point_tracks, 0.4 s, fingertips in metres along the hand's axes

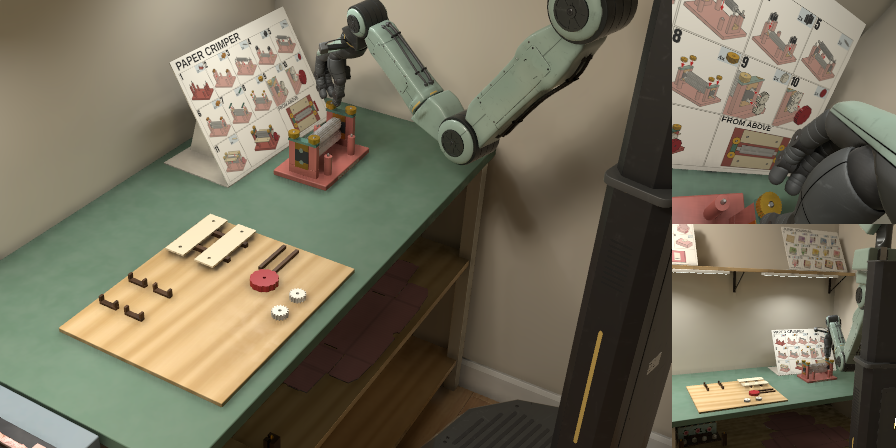R -9 -303 2197, -2 83 55, -43 -50 75, 28, tips 20 32 149, 31 79 150, 9 80 149, -13 48 79. Base. Camera 1099, 3 -83 -55
0: (332.1, 45.7, 2.131)
1: (335.5, 97.8, 2.179)
2: (326.8, 89.6, 2.215)
3 thumb: (0.020, 0.032, 0.149)
4 index: (0.031, 0.079, 0.150)
5 middle: (0.009, 0.080, 0.149)
6 ring: (-0.013, 0.048, 0.079)
base: (0.000, 0.000, 0.000)

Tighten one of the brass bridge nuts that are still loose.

0: (332.1, 51.6, 2.138)
1: (335.4, 103.4, 2.186)
2: (326.6, 95.0, 2.222)
3 thumb: (0.019, 0.032, 0.149)
4 index: (0.031, 0.080, 0.150)
5 middle: (0.009, 0.080, 0.150)
